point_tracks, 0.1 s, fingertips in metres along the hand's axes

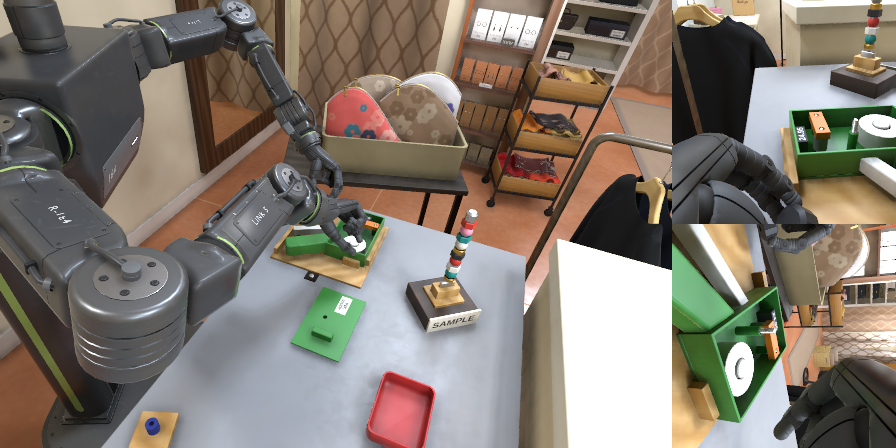R 34 36 754, 55 77 32, 37 -57 73, 13, tips 13 22 104, 13 57 105, 6 37 62, -8 34 56, -18 33 50. L -30 -66 950, -14 99 1, -99 -14 4, 18, tips 13 -24 104, 20 -56 105, 5 -54 105, -8 -36 47, -18 -35 43. Base. Camera 585, 8 -78 -63
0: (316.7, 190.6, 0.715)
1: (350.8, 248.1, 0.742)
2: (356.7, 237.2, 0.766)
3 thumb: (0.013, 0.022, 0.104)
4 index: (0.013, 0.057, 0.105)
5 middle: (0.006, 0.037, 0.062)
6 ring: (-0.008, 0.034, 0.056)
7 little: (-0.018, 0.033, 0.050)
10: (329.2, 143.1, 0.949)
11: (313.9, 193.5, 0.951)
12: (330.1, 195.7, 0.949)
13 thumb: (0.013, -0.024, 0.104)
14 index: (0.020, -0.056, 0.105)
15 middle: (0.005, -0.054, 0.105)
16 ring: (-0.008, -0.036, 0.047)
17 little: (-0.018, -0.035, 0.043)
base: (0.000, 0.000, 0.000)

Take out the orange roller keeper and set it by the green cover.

0: (329.3, 172.2, 0.765)
1: (360.9, 226.7, 0.792)
2: (366.2, 217.2, 0.816)
3 thumb: (0.012, 0.021, 0.104)
6 ring: (-0.008, 0.034, 0.055)
10: (329.2, 143.1, 0.950)
11: (317.2, 193.9, 0.951)
12: (326.8, 195.3, 0.950)
13 thumb: (0.015, -0.037, 0.101)
14 index: (0.019, -0.048, 0.103)
15 middle: (0.005, -0.049, 0.103)
17 little: (-0.018, -0.034, 0.043)
